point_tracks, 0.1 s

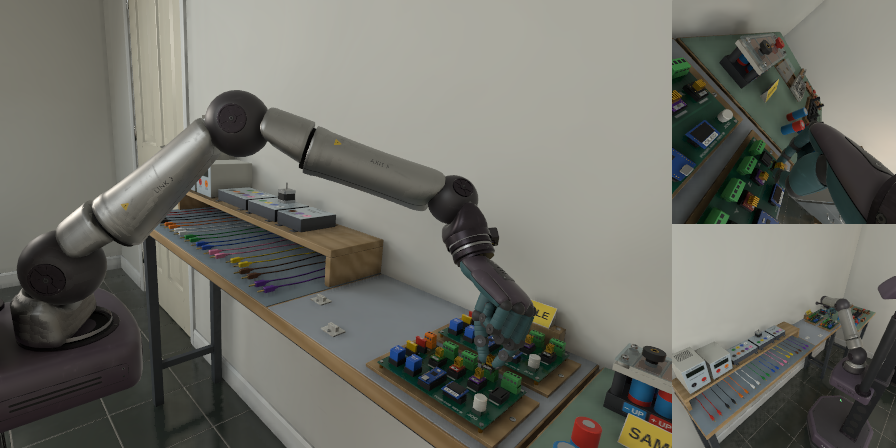R 217 185 568, -25 97 0, 67 18 -72, 0, tips 16 36 124, 17 55 125, 7 45 63, -11 43 56, -22 42 51. Base. Camera 375, 6 -97 -24
0: (513.0, 272.5, 0.568)
1: (484.6, 353.1, 0.575)
2: (498.3, 359.0, 0.561)
3: (0.016, 0.036, 0.124)
4: (0.017, 0.055, 0.125)
5: (0.007, 0.045, 0.063)
6: (-0.011, 0.043, 0.056)
7: (-0.022, 0.042, 0.051)
base: (0.000, 0.000, 0.000)

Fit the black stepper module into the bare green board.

0: (525.4, 287.9, 0.559)
1: (496.8, 370.0, 0.565)
2: (510.7, 376.4, 0.550)
3: (0.018, 0.048, 0.120)
4: (0.019, 0.043, 0.121)
5: (0.007, 0.045, 0.062)
6: (-0.011, 0.043, 0.055)
7: (-0.022, 0.041, 0.051)
